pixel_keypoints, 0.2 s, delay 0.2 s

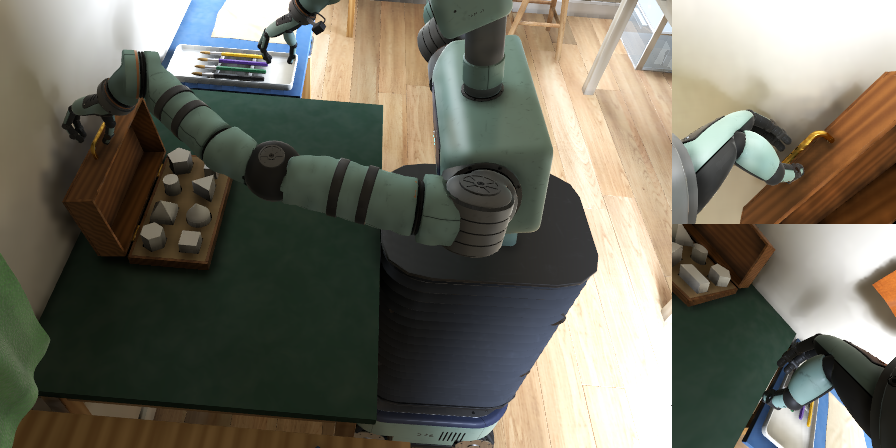R -134 -389 1330, -5 65 76, -100 -8 0, 36, tips 13 15 105, 18 63 105, 3 64 105. L -451 -163 1053, -22 62 75, 97 19 13, 30, tips 12 -18 104, 18 -61 105, 3 -60 105. Base. Camera 1728, 5 -65 -76

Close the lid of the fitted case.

R441182499453254499433252499t500500500i500500500m500500500 L253292500271374499247366500t500500500i500501500m500500500
